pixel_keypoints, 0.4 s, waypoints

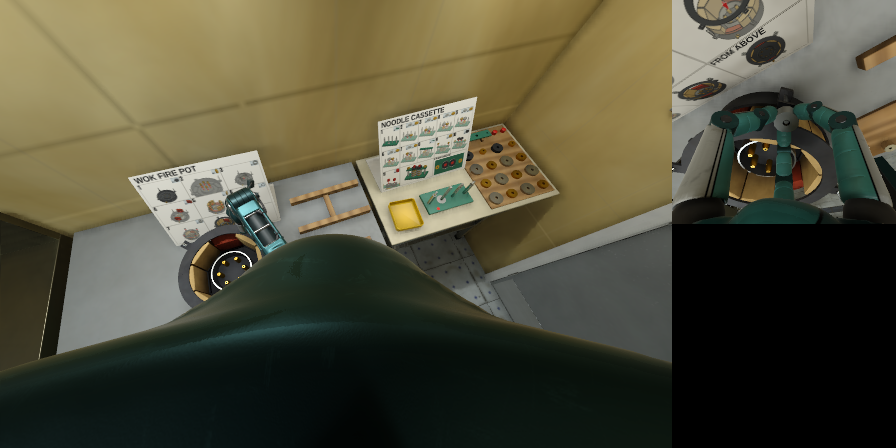R -298 -3 855, 0 41 91, 75 61 -27, 21, tips 0 -17 151, 19 11 152, -15 9 151. Base. Camera 911, 0 -41 -91

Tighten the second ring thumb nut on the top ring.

R406472499413490500422503498t500498500i501500500m499501500 B500500500
